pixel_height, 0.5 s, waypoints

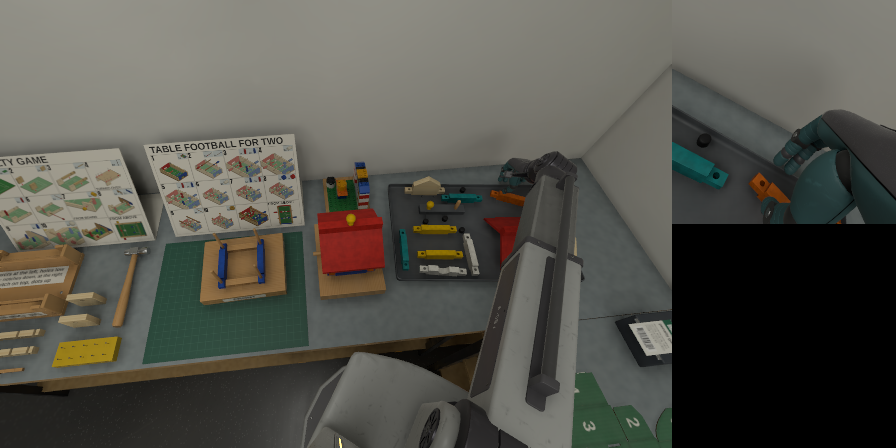R 539 787 622, -1 100 0, 15 0 99, 32, tips 15 24 122, 23 71 123, 7 71 123, -9 32 78, -18 32 70. Base. Head 29 59. Camera 896, 0 86 52, 100 0 0

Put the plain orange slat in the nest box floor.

R515186071500521500501t500500500r500500499l500500500 B500500500 E499500
